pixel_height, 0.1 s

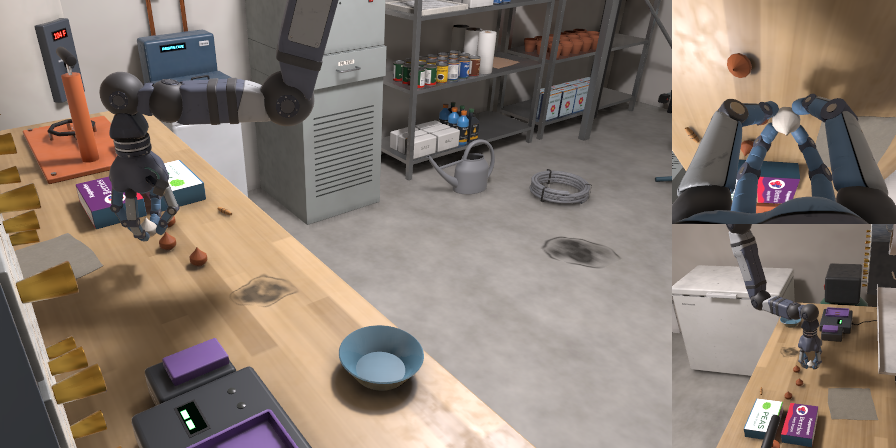R -353 531 933, 0 100 0, -99 0 10, 29, tips 0 -20 146, 24 0 147, 0 24 146, -21 0 146. Base. Camera 616, -1 49 87, 100 1 0

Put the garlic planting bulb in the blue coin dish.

R168234086500498500485t500509496i487500494m501488495r511500495 B500500500
